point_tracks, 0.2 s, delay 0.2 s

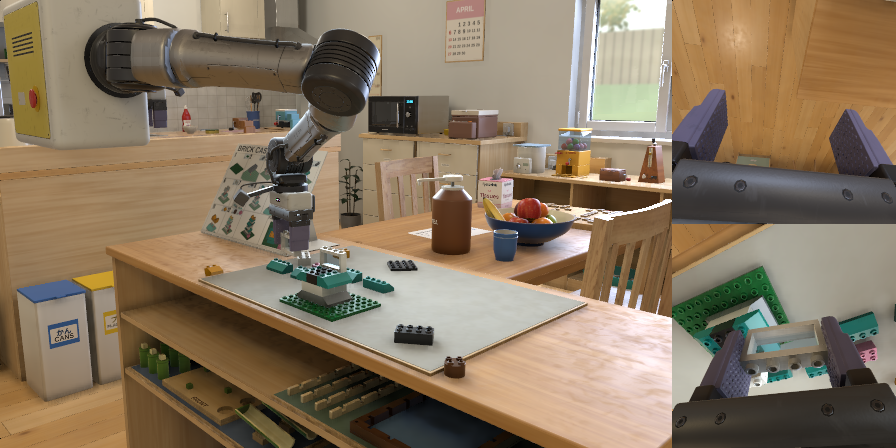R -91 34 1292, 0 98 20, -49 -17 85, 63. L -547 -302 1911, 1 98 20, 62 15 -77, 94. Base. Camera 413, -1 -98 -20
0: (289.3, 181.1, 1.269)
1: (299.2, 244.1, 1.257)
2: (281.4, 236.1, 1.328)
10: (149.4, 81.2, 1.887)
11: (159.9, 122.8, 1.867)
12: (144.7, 121.7, 1.955)
base: (0.000, 0.000, 0.000)

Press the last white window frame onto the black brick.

0: (311.3, 187.6, 1.216)
1: (323.4, 252.1, 1.214)
2: (300.7, 245.5, 1.267)
10: (149.5, 81.1, 1.887)
11: (159.9, 122.8, 1.867)
12: (144.7, 121.6, 1.955)
